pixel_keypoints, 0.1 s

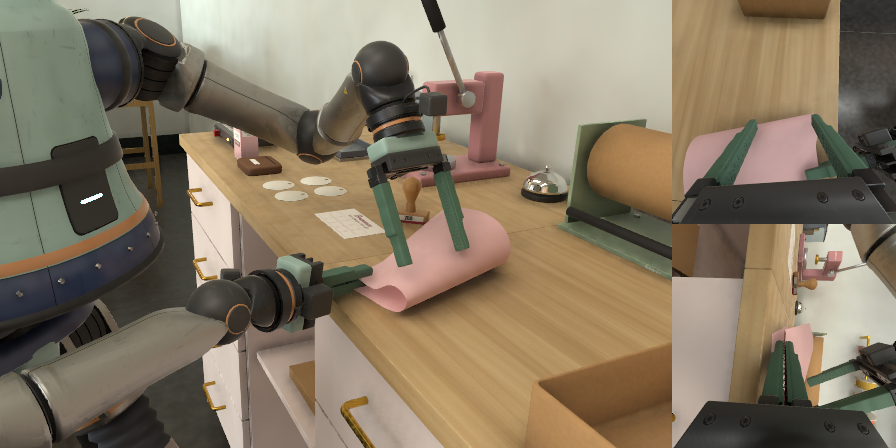R 33 67 813, 67 -10 73, 15 -95 -27, 2. L 115 29 748, 27 96 -9, -83 18 -52, 80. Camera 1239, 1 -94 -35

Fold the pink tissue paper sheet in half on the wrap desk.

R458604501523589500526571502 L569434511565589511627562510
